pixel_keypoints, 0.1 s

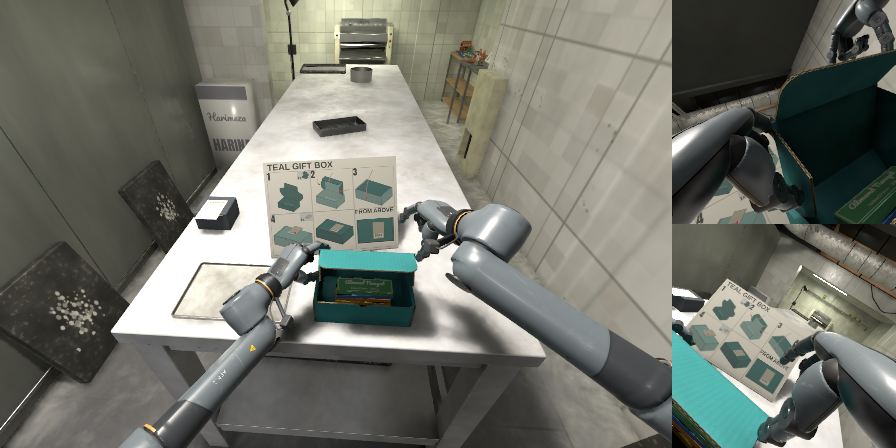R 171 27 657, -19 53 83, -16 -85 50, 54, tips 17 -1 123, 28 95 125, 6 44 74, -13 40 66. L -41 92 750, 58 7 81, -23 97 9, 34, tips 16 -12 124, 27 -82 124, 6 -44 75, -13 -40 67. Base. Head 3 38. Camera 683, 0 -79 -62

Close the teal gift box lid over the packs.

R568466494555538492547492499t500500500i500500500m500500500r500500500 L449556501480571501486536500t501500500i500500500m500500500r500500499 B500500500
